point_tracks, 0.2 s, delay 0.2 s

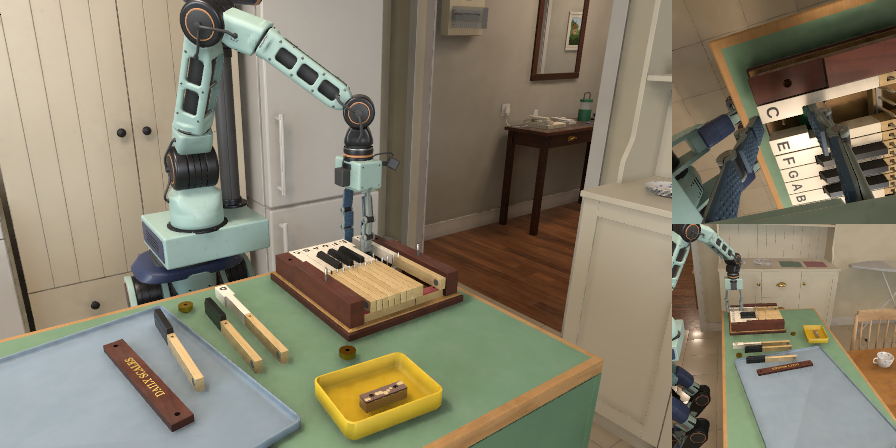R 47 32 1159, 0 95 33, 54 28 -80, 58. Base. Camera 472, 0 -95 -32
0: (356.7, 185.3, 1.120)
1: (346.2, 232.0, 1.190)
2: (365.9, 242.4, 1.128)
base: (0.000, 0.000, 0.000)

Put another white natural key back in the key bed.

0: (348.5, 162.0, 1.074)
1: (341.1, 211.7, 1.147)
2: (355.1, 222.2, 1.078)
